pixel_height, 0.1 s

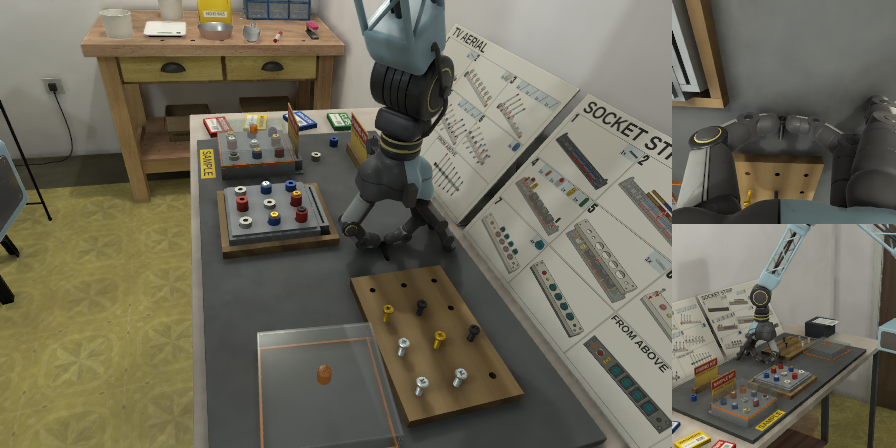R 114 459 543, 1 100 0, 96 -1 27, 7, tips 0 -18 158, 30 111 168, 0 12 160, -30 110 168. Camera 483, 5 61 79, 100 -7 0

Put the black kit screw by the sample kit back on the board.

R381241026500500501493t500502498i500495503m500495497r500493505
